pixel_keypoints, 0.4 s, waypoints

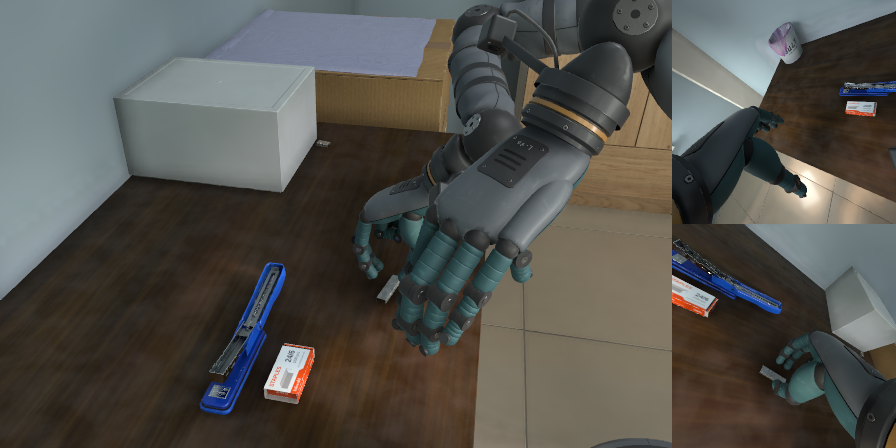R 67 57 808, 1 84 54, -89 -23 38, 24, tips 15 27 124, 24 67 125, 6 66 125, -10 40 66, -21 39 59. L 103 55 503, 1 84 54, 85 -29 44, 96, tips 15 12 123, 21 -106 124, 4 -106 125, -13 -107 122, -28 -104 102. Camera 1277, -1 -84 -54

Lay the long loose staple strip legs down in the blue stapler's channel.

R555458510565586510537575508t500503500i500496500m500496500l500500500 L646398500
